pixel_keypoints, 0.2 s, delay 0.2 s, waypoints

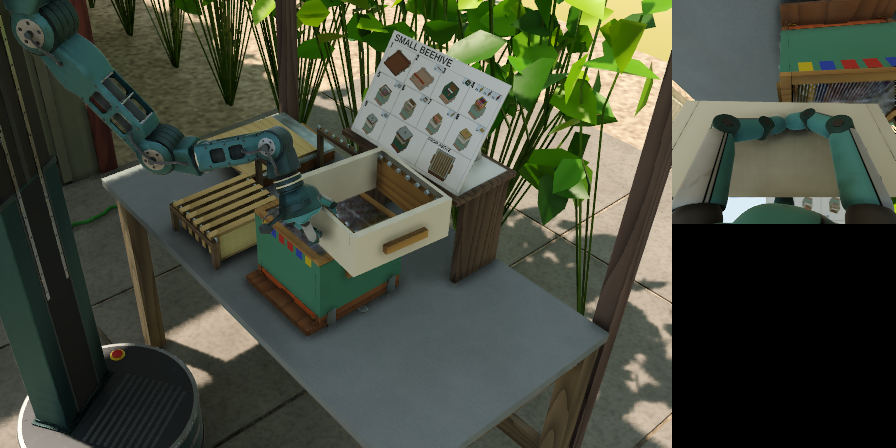R -39 19 1726, 35 57 75, -13 -76 64, 17, tips 0 -7 142, 9 5 145, -29 17 153. Base. Camera 1360, 1 -80 -61

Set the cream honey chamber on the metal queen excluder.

R458465496482515500481504494t500508496i478487482m544474469 B450499530
